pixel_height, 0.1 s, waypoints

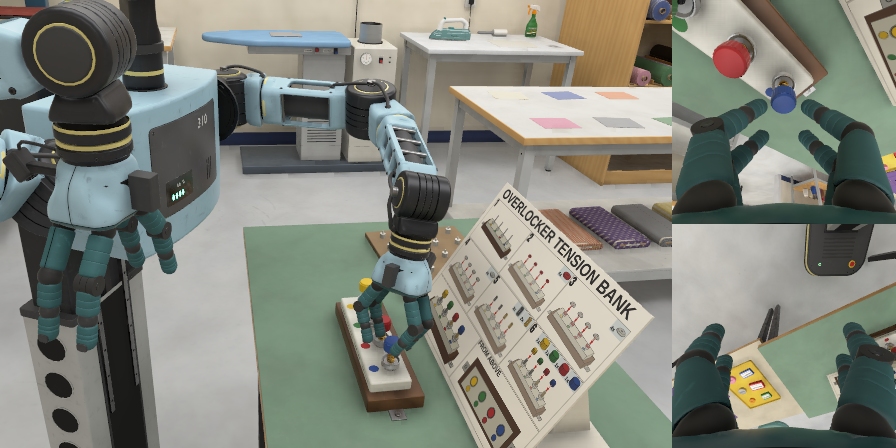R -191 312 482, 0 100 0, 28 0 96, 112, tips 19 -66 131, 19 66 131, -19 66 131, -19 -66 131. L 105 550 751, -14 97 -20, 80 -1 -59, 32, tips 18 24 131, 19 -24 131, -19 -24 131, -19 24 131. Base. Camera 660, 2 44 90, 100 -5 0

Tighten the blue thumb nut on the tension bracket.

R113289348500500500500 L395338111499418500501i500499500m500500500r500500500 B500500500
